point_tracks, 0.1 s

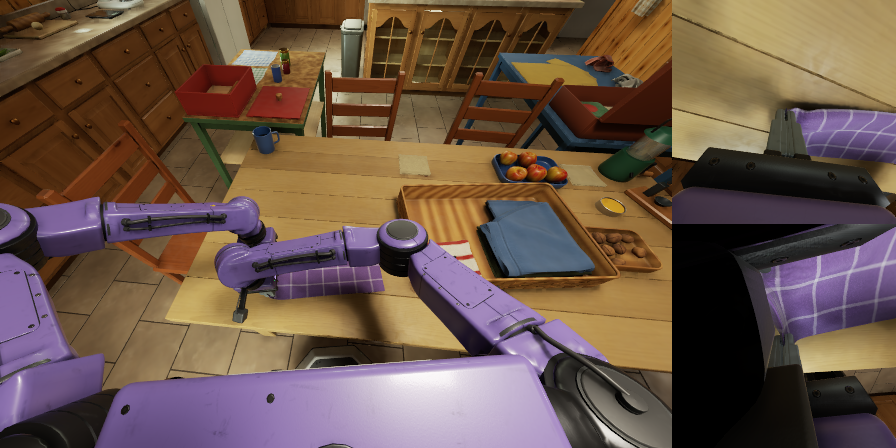R -190 192 642, 7 51 85, 99 -11 -1, 5. L -207 104 695, 8 60 79, 99 -12 0, 2. Base. Camera 684, 0 -57 -82
0: (252.6, 276.9, 0.540)
1: (264.4, 290.3, 0.643)
2: (273.0, 289.4, 0.642)
10: (254.0, 234.9, 0.600)
11: (271.6, 256.2, 0.695)
12: (264.6, 257.1, 0.695)
base: (0.000, 0.000, 0.000)

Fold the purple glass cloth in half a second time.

0: (253.1, 274.8, 0.529)
1: (265.4, 288.8, 0.632)
2: (273.5, 287.9, 0.632)
10: (254.6, 231.8, 0.588)
11: (272.2, 254.0, 0.684)
12: (265.2, 254.8, 0.684)
